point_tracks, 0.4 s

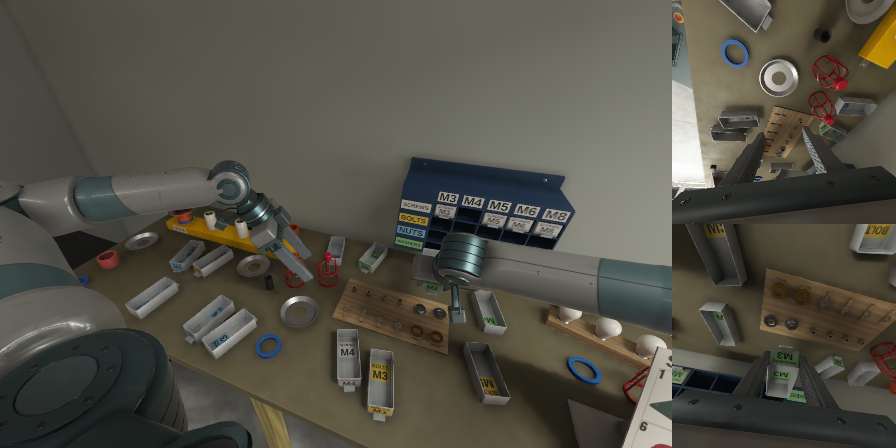R 243 149 672, 14 36 92, -97 -15 21, 51. L -73 97 645, 49 68 54, -12 -56 82, 68. Base. Head 38 34. Camera 629, 0 -83 -56
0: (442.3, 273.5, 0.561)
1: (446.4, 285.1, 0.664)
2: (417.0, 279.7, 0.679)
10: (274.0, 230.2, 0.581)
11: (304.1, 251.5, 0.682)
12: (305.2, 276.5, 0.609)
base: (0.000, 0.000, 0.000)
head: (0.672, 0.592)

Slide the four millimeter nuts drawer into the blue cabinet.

0: (441.8, 269.3, 0.573)
1: (444.4, 280.8, 0.676)
2: (419.9, 276.1, 0.690)
10: (238.8, 240.3, 0.564)
11: (254.9, 254.5, 0.684)
12: (279.9, 268.0, 0.643)
base: (0.000, 0.000, 0.001)
